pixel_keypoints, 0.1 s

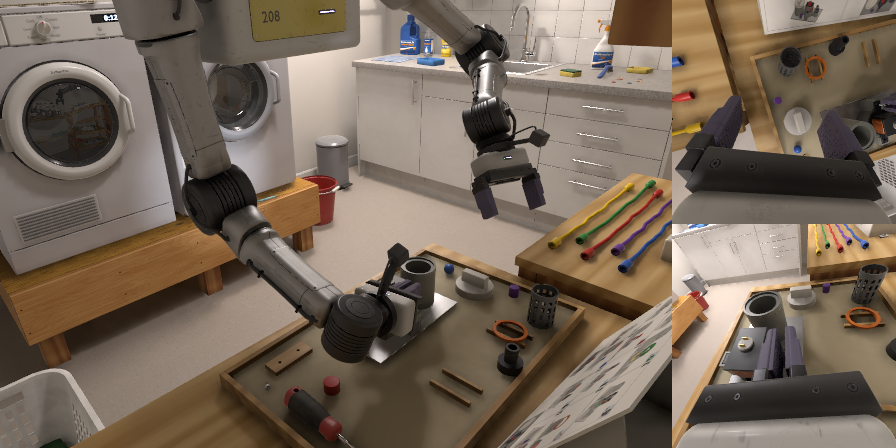R 124 120 830, 60 -17 79, 80 23 -56, 8. L 331 -33 910, 24 96 -16, -94 18 -29, 94. Base. Camera 570, -4 -90 -43

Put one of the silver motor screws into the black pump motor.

R534638501566602499577608504 L656383500 B500500500
